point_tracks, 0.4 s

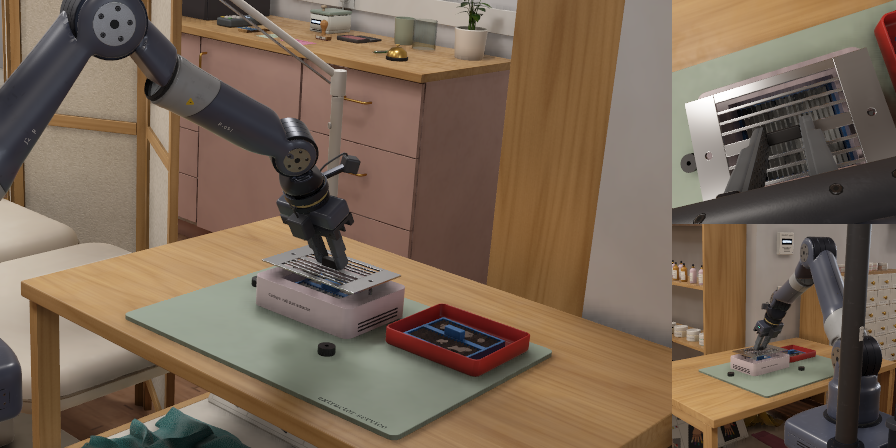R -8 52 1784, 26 74 62, 76 24 -60, 31. Camera 688, 6 -95 -30
0: (309.2, 199.2, 1.710)
1: (317.8, 251.8, 1.800)
2: (342.2, 260.1, 1.769)

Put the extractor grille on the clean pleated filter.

0: (309.0, 203.3, 1.710)
1: (325.3, 258.1, 1.791)
2: (334.8, 261.3, 1.779)
